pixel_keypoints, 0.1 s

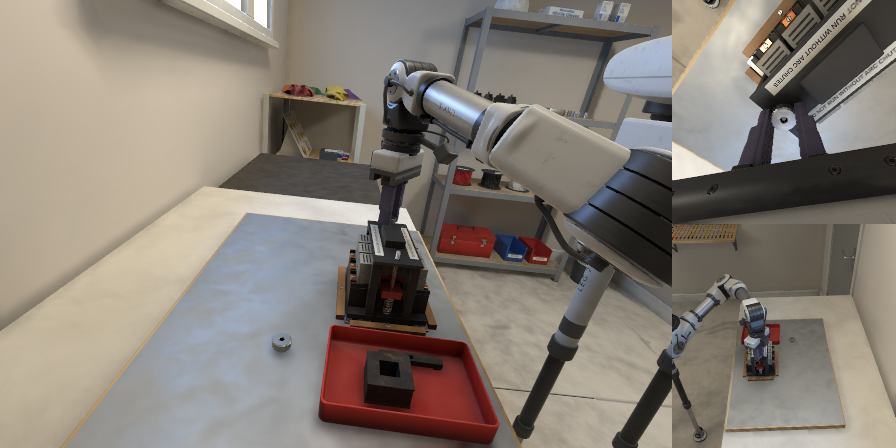R 95 -13 624, -10 92 38, -56 26 -79, 23. Base. Camera 364, 10 -92 -38

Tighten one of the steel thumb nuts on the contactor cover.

R563389500560484504541492495 B500500500
